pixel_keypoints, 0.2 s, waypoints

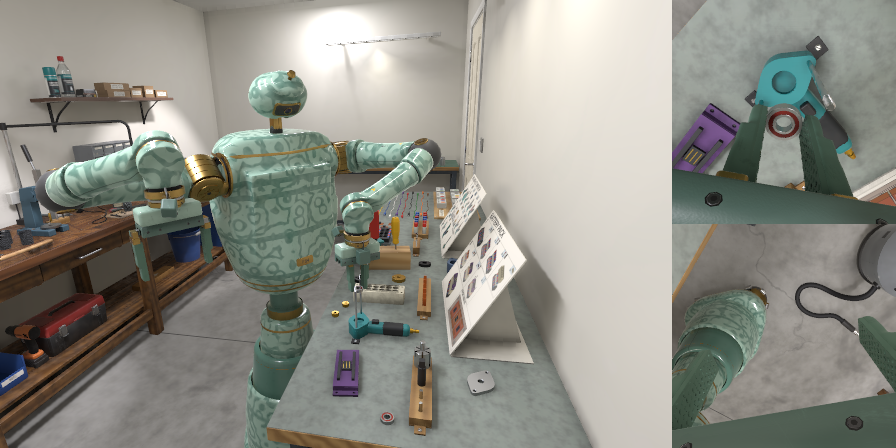R -307 79 765, 4 95 30, -78 22 -59, 110. L 59 165 1061, 3 95 30, 92 -15 37, 27. Base. Camera 613, -4 -95 -29

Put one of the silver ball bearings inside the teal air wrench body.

R332470500 L520543510524603504518605514 B500500500
